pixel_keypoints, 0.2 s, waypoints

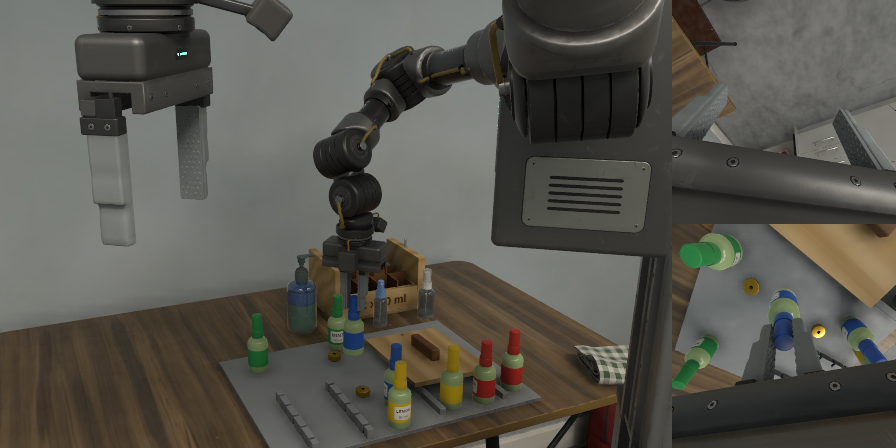R 34 147 1366, 0 96 29, 93 11 -34, 19. L -128 -15 531, 0 96 29, -23 29 -93, 110. Base. Camera 1441, 0 -96 -29

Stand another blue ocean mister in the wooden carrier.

R518484499509574498526576499 L312214499 B500500500
